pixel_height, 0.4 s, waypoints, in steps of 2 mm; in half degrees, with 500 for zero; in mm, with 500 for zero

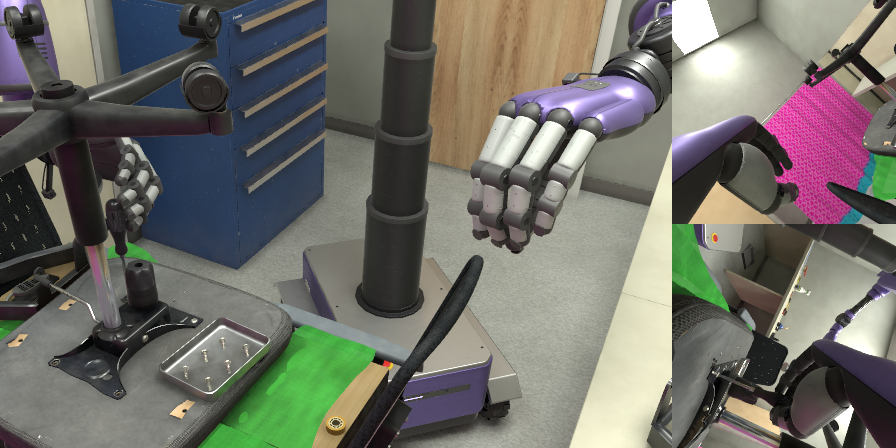R -382 700 1156, 27 21 -94, 96 -10 25, 26, tips 26 55 217, 36 106 219, 7 109 219, -22 104 212, -48 107 191. L 226 483 796, -34 83 -43, 74 53 43, 30, tips 26 -54 218, 37 -110 219, 7 -110 219, -22 -111 213, -48 -115 191. Camera 1605, 1 52 86, 100 -2 0

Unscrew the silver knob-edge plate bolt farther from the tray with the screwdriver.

R116216456500502501486t503527492i499481494m500496499r501496499l500501500 L504227562500500501501t500500500i500500500m500500500r500500500l500499500
